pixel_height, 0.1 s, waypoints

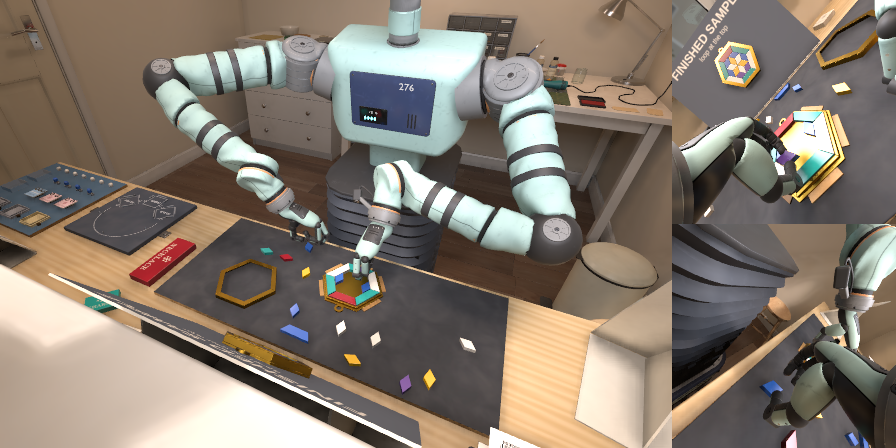R -56 518 632, 3 100 -1, 95 -4 -30, 15, tips 14 20 90, 14 58 92, 5 37 62. L 64 515 530, -1 100 -3, 44 4 90, 6, tips 16 -26 90, 16 -51 91, 5 -38 52. Base. Camera 543, 1 59 81, 100 -1 0

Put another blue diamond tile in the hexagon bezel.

R309247013500500500499t500501500i500498500m500500500 L363276021500500500494t500494498i501505497m500500501 B500499500
